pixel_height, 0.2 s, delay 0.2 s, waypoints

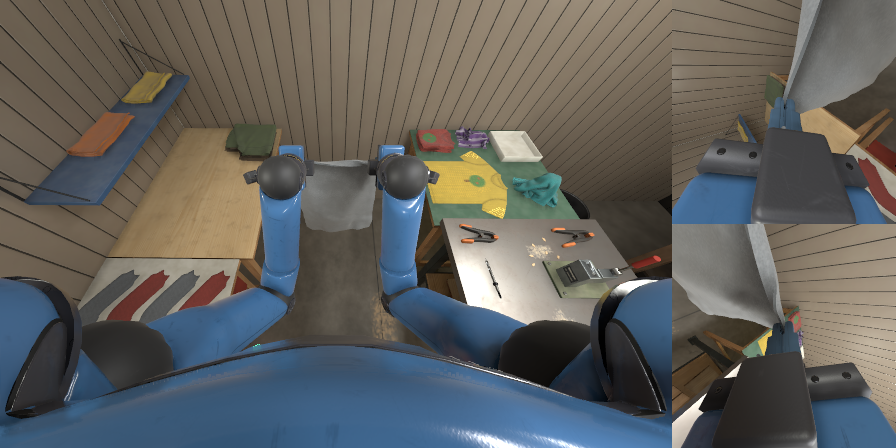R 119 418 454, 0 59 81, 0 -81 59, 4. L -96 419 454, 0 59 81, 0 81 -59, 3. Base. Head 0 58. Camera 968, 0 85 53, 100 0 0

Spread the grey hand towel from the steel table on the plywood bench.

R380161550500501500497 L299162550500501500498 B560494509
